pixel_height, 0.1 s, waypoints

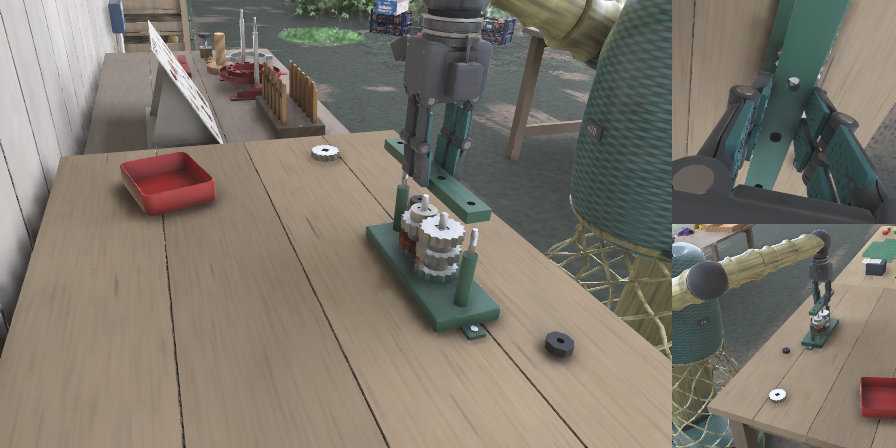R 129 250 586, 0 100 0, 95 0 32, 30. Base. Camera 418, 2 50 86, 100 -4 0

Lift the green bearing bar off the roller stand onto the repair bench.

R396165170500500500470 B500500500
